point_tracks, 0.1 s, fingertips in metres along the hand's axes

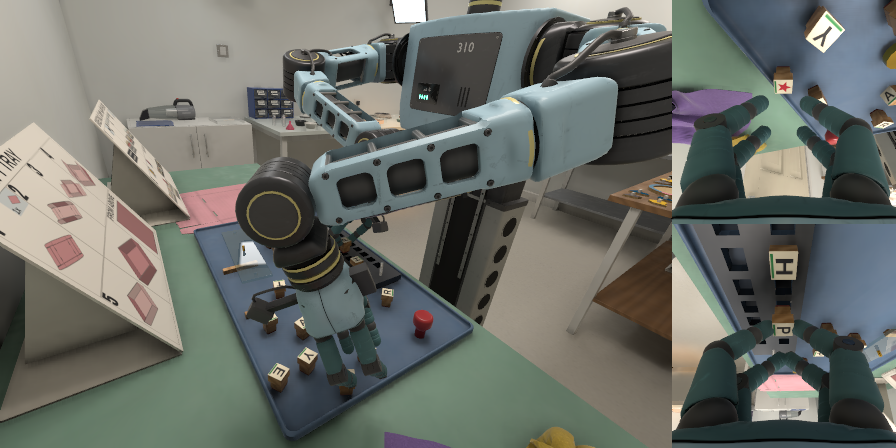R 12 20 658, -28 65 71, -84 19 -51, 14, tips 19 -16 130, 19 14 131, -19 6 127, -19 -4 127. L 31 161 370, 37 83 42, -3 -44 90, 30, tips 18 23 131, 19 -23 131, -19 -22 131, -19 22 131. Base. Camera 374, 6 -90 -44
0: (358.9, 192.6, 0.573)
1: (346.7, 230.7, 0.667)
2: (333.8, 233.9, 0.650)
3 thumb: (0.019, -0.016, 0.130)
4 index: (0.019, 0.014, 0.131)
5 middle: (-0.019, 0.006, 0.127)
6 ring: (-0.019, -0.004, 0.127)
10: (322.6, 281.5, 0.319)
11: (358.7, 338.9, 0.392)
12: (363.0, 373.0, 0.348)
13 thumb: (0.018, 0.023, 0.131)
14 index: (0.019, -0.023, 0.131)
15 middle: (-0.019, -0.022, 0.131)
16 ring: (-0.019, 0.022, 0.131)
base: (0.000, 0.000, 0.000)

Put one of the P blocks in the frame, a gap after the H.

0: (358.9, 192.9, 0.573)
1: (344.0, 231.5, 0.663)
2: (336.4, 233.5, 0.653)
3 thumb: (0.019, 0.002, 0.122)
4 index: (0.019, -0.016, 0.113)
5 middle: (-0.019, -0.012, 0.116)
6 ring: (-0.019, 0.013, 0.116)
10: (322.0, 284.0, 0.320)
11: (358.2, 340.7, 0.393)
12: (362.4, 375.2, 0.349)
14 index: (0.019, -0.023, 0.130)
16 ring: (-0.019, 0.023, 0.131)
